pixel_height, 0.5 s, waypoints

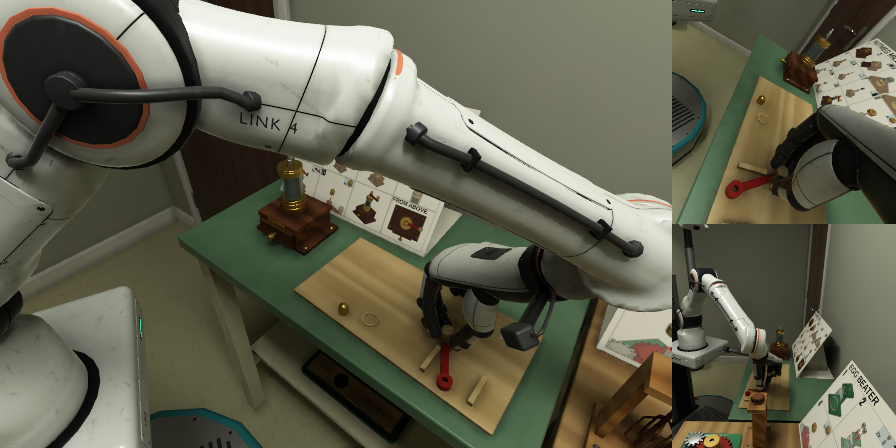R 164 471 333, 0 100 0, -54 0 84, 10, tips 22 51 176, 34 81 178, 8 83 178, -14 57 87, -30 57 78. Base. Camera 513, -1 61 79, 100 2 0

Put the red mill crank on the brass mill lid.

R447317063499505500490t500508498i499496499m500497499r499502493l500501496 B500500500
